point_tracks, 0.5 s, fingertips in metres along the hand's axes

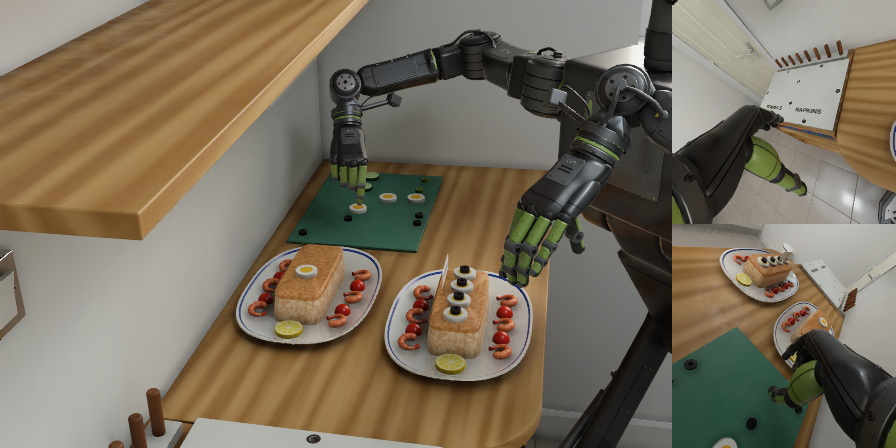R 47 -66 1889, 5 90 43, 4 42 -90, 31, tips 16 15 124, 15 78 125, 7 44 74, -10 40 66, -21 39 60. L 263 43 1146, 4 90 43, 85 -26 46, 96, tips 15 12 123, 21 -106 124, 4 -106 125, -13 -107 122, -28 -104 102. Base. Camera 858, -4 -90 -43
0: (355.4, 137.1, 1.838)
1: (356.8, 186.7, 1.912)
2: (358.3, 196.3, 1.866)
3 thumb: (0.016, 0.015, 0.124)
4 index: (0.015, 0.078, 0.125)
5 middle: (0.007, 0.044, 0.074)
6 ring: (-0.010, 0.040, 0.066)
7 little: (-0.021, 0.039, 0.060)
10: (549.0, 168.7, 1.095)
11: (576.4, 244.5, 1.173)
12: (508.1, 269.6, 1.120)
13 thumb: (0.015, 0.012, 0.123)
14 index: (0.021, -0.106, 0.124)
15 middle: (0.004, -0.106, 0.125)
16 ring: (-0.013, -0.107, 0.122)
17 little: (-0.028, -0.104, 0.102)
base: (0.000, 0.000, 0.000)

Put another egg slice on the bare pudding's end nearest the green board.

0: (374.1, 122.0, 1.941)
1: (374.4, 169.5, 2.016)
2: (377.3, 178.3, 1.970)
4 index: (0.015, 0.079, 0.125)
10: (549.3, 168.8, 1.095)
11: (576.7, 244.7, 1.173)
12: (508.4, 269.7, 1.120)
